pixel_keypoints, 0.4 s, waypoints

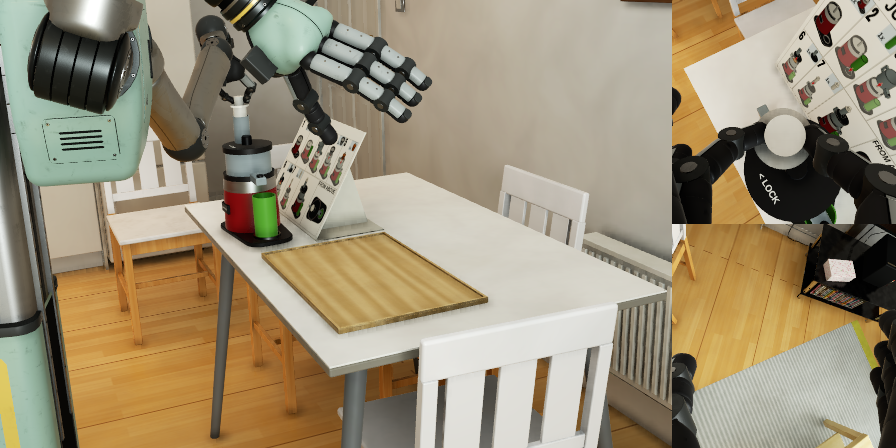R 28 -115 884, 69 64 32, 54 -17 -82, 126, tips 0 -75 145, 23 74 147, 0 74 147, -23 74 147. L -255 -328 2215, 18 56 81, 98 0 -22, 21, tips 0 20 144, 23 -78 145, 0 -18 146, -23 -78 145. Base. Camera 680, -5 -95 -30

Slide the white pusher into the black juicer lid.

R444211500489361500568303500 L389268501407317502398318500t500488495m500516494r500500500 B500500500
